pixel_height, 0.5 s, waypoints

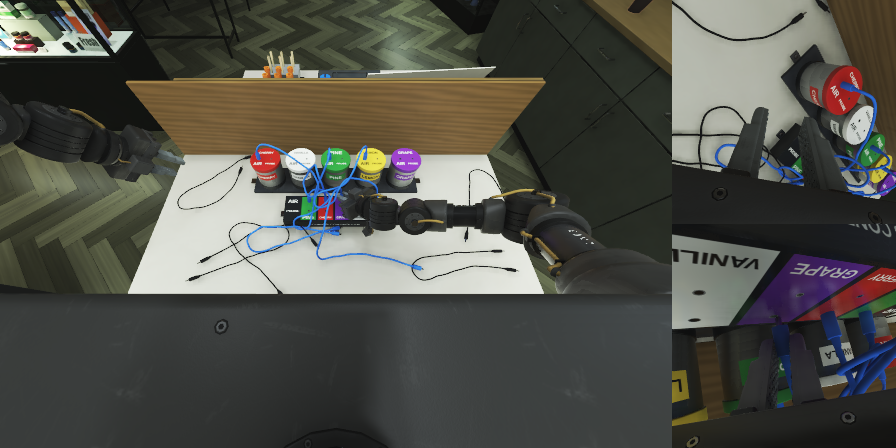R 22 633 431, -49 58 65, -81 -2 -59, 12. L -415 443 395, 26 86 43, 69 -48 54, 28. Base. Head 0 63. Camera 708, 0 89 46, 100 0 0

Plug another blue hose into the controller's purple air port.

R342197071498501498488 L174165264500500500500 B500500500
